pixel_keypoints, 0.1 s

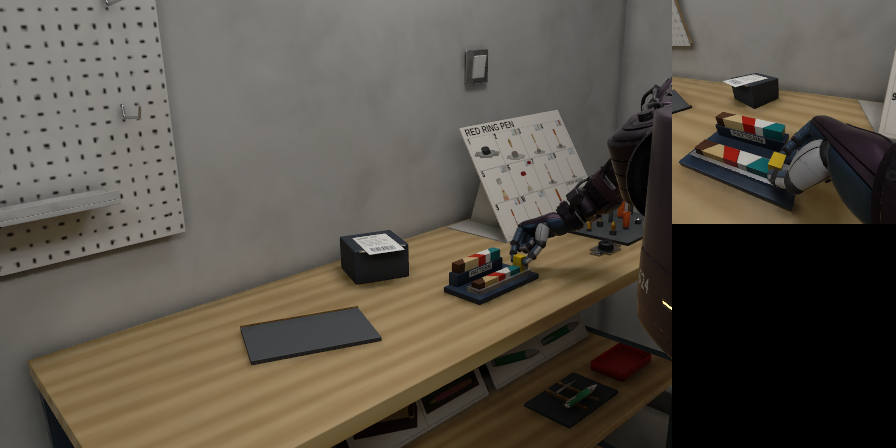R 371 70 1228, -47 87 -14, -61 -21 76, 7, tips 14 24 104, 13 51 105, 5 38 52, -8 36 47, -18 35 43. Base. Camera 481, -5 -96 -28

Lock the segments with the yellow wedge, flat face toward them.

R706474500685553503677550498t500506498i501494498m500500500r500500500l500500500 B500500500
